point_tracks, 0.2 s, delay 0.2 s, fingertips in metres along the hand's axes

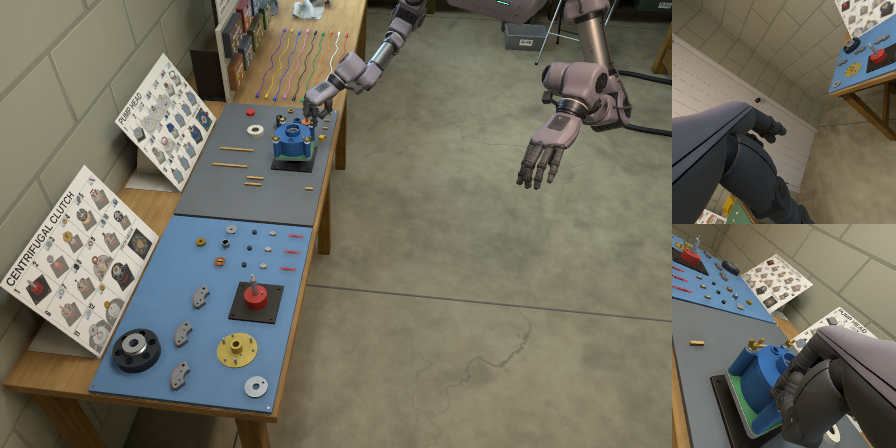R -73 -336 1887, -24 79 56, -80 16 -57, 0, tips 21 44 81, 20 45 124, 5 43 74, -11 40 66, -27 38 60. L 452 -109 1258, 0 90 43, 77 -27 58, 96, tips 15 12 123, 26 -105 124, 5 -106 125, -16 -106 122, -40 -102 103. Base. Camera 1213, 0 -71 -70
0: (321.4, 88.6, 1.820)
1: (315.6, 121.8, 1.893)
2: (310.6, 122.1, 1.881)
3 thumb: (0.021, 0.044, 0.081)
4 index: (0.020, 0.045, 0.124)
5 middle: (0.005, 0.043, 0.074)
6 ring: (-0.011, 0.040, 0.066)
7 little: (-0.027, 0.038, 0.060)
10: (547.4, 120.8, 1.206)
11: (552.9, 168.2, 1.291)
12: (523.8, 179.9, 1.224)
13 thumb: (0.015, 0.012, 0.123)
14 index: (0.026, -0.105, 0.124)
15 middle: (0.005, -0.106, 0.125)
16 ring: (-0.016, -0.106, 0.122)
17 little: (-0.040, -0.102, 0.103)
base: (0.000, 0.000, 0.000)

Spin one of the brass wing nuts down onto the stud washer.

0: (317.7, 82.8, 1.819)
1: (312.0, 116.2, 1.892)
2: (307.0, 116.5, 1.881)
3 thumb: (0.021, 0.043, 0.080)
4 index: (0.020, 0.049, 0.125)
5 middle: (0.005, 0.043, 0.075)
10: (547.3, 120.8, 1.207)
11: (552.9, 168.2, 1.292)
12: (523.7, 179.9, 1.224)
